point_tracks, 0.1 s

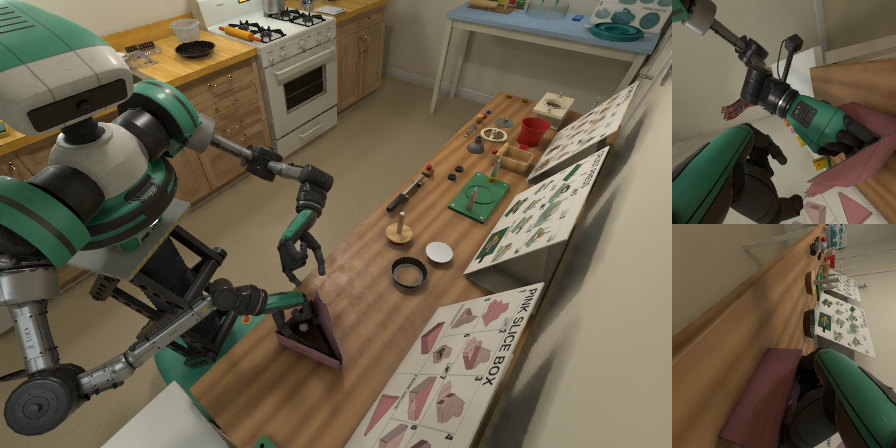R -72 252 791, 50 84 22, 69 -54 48, 30, tips 15 15 124, 15 76 125, 6 44 65, -10 42 57, -22 41 52. L -58 110 712, 42 88 -20, 88 -36 30, 26, tips 15 -19 125, 15 -75 126, 6 -44 74, -10 -40 66, -21 -39 60. Base. Camera 1658, -2 -69 -72
0: (277.9, 288.5, 0.765)
1: (297.3, 335.5, 0.779)
2: (312.6, 321.0, 0.803)
3: (0.015, 0.015, 0.124)
4: (0.015, 0.076, 0.125)
5: (0.006, 0.044, 0.065)
6: (-0.010, 0.042, 0.057)
7: (-0.022, 0.041, 0.052)
10: (285.9, 224.8, 0.736)
11: (317.5, 269.9, 0.719)
12: (298.2, 278.4, 0.705)
13: (0.015, -0.019, 0.125)
14: (0.015, -0.075, 0.126)
15: (0.006, -0.044, 0.074)
16: (-0.010, -0.040, 0.066)
17: (-0.021, -0.039, 0.060)
base: (0.000, 0.000, 0.000)

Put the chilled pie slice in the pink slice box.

0: (278.0, 288.9, 0.766)
1: (299.7, 333.7, 0.784)
2: (310.3, 323.6, 0.801)
3: (0.016, 0.021, 0.124)
4: (0.016, 0.070, 0.124)
7: (-0.021, 0.041, 0.052)
10: (287.6, 227.2, 0.735)
11: (319.1, 272.4, 0.718)
12: (299.9, 281.0, 0.705)
